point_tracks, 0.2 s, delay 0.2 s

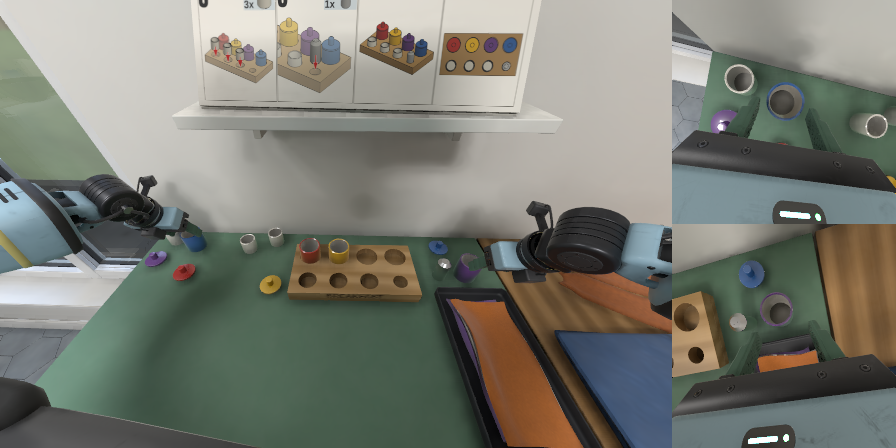R 349 95 504, 2 35 94, 100 2 -3, 66. L -421 23 621, 1 35 94, 100 2 -2, 65. Base. Head 8 42. Camera 508, 0 -74 -67
0: (533.2, 253.5, 0.392)
1: (470.5, 264.8, 0.506)
2: (509.5, 265.7, 0.503)
10: (149.0, 214.7, 0.509)
11: (198.4, 231.4, 0.620)
12: (168.2, 230.9, 0.622)
base: (0.000, 0.000, 0.000)
head: (0.140, 0.733)

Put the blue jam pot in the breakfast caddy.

0: (533.3, 253.5, 0.392)
1: (470.5, 264.7, 0.505)
2: (509.6, 265.7, 0.503)
10: (149.1, 214.6, 0.508)
11: (198.5, 231.3, 0.620)
12: (168.3, 230.8, 0.622)
head: (0.141, 0.734)
